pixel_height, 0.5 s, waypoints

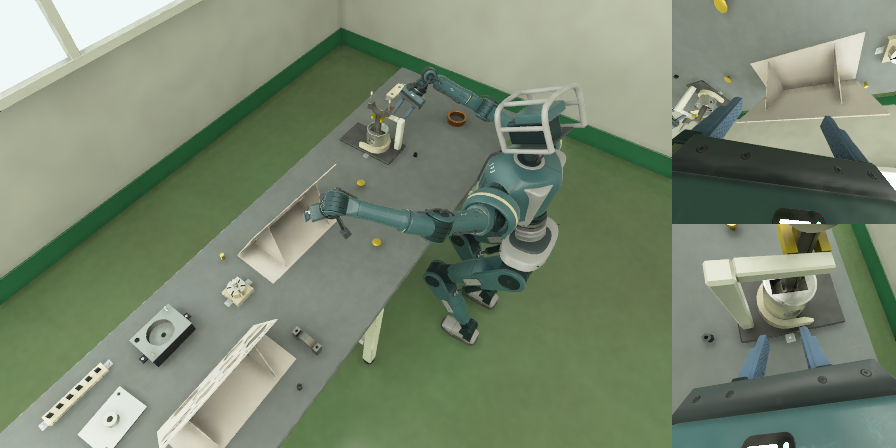R 268 1277 1530, -56 77 -31, -73 -30 61, 43. L -48 1066 818, -17 85 50, -94 0 -33, 110. Base. Camera 1409, -1 81 59, 100 1 0

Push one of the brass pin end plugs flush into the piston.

R417117204497528483512 L324212342 B500500500
